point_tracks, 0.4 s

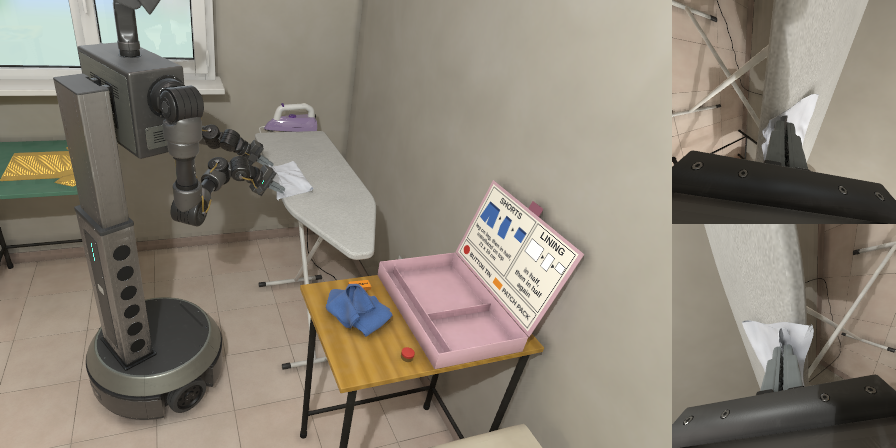R -224 -141 1986, 68 33 66, -57 80 19, 2. L -294 -264 2168, 75 43 51, 62 -73 -30, 2. Base. Camera 1049, 9 -84 -53
0: (257.1, 176.8, 1.907)
1: (281.6, 186.1, 1.984)
2: (278.6, 190.5, 1.988)
10: (246.3, 150.0, 2.108)
11: (270.4, 161.8, 2.165)
12: (267.5, 165.6, 2.171)
base: (0.000, 0.000, 0.000)

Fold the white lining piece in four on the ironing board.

0: (253.7, 176.0, 1.899)
1: (279.5, 183.3, 1.974)
2: (277.1, 187.5, 1.979)
10: (243.1, 149.1, 2.102)
11: (268.3, 159.2, 2.156)
12: (266.0, 162.8, 2.162)
